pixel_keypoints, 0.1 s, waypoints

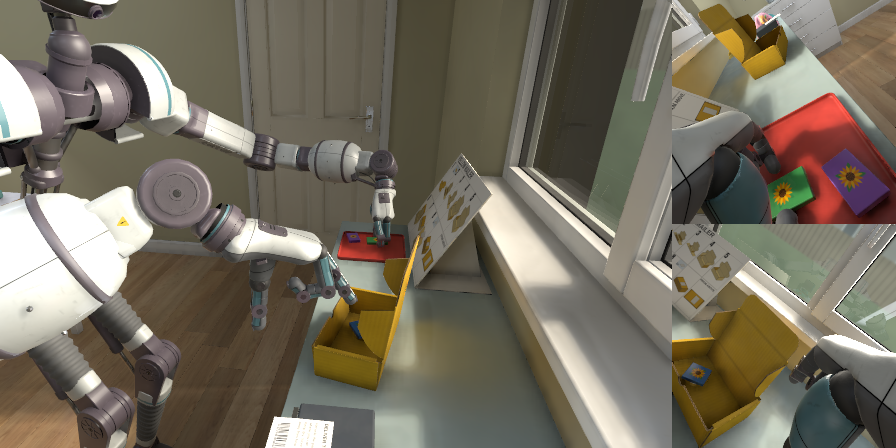R -47 126 603, 19 89 42, 97 -25 9, 85, tips 22 -14 152, 22 129 153, 9 54 93. L 136 60 1265, -1 93 37, -3 -37 93, 29, tips 24 -24 133, 25 -92 135, 9 -55 93. Base. Camera 1346, 1 -92 -39

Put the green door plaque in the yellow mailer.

R449519500436635501500609500t500501500m500501500 L543474503540524498542531505t500497500i501504500m500500500 B500500500
